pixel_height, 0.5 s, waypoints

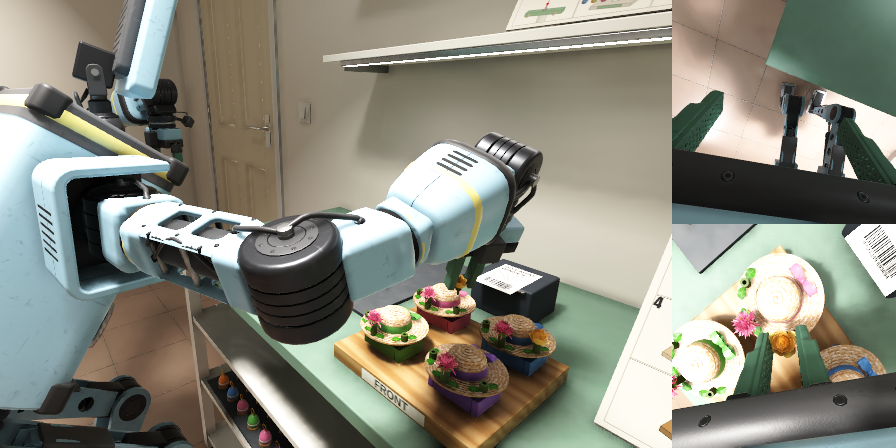R 199 282 581, -7 94 34, 98 0 22, 23. L -453 202 1071, 0 100 0, 73 0 -69, 110. Base. Camera 407, 0 31 95, 100 0 0

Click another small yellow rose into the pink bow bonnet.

R459287111500501500477 L168173204 B500500500
